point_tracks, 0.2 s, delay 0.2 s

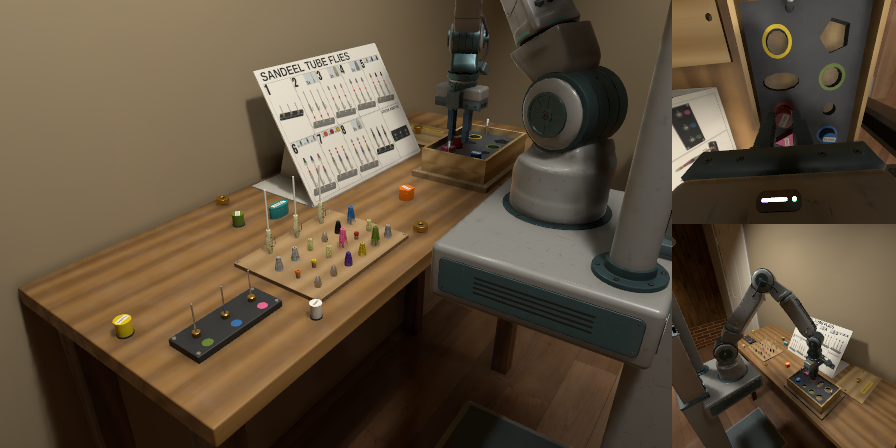R 291 -208 1273, 3 89 46, 79 27 -56, 23. Base. Camera 480, -3 -89 -46
0: (461.6, 84.5, 1.218)
1: (449.1, 133.8, 1.285)
2: (465.8, 137.0, 1.261)
base: (0.000, 0.000, 0.000)

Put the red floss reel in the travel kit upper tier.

0: (461.1, 89.7, 1.223)
1: (453.0, 139.3, 1.284)
2: (460.9, 140.9, 1.272)
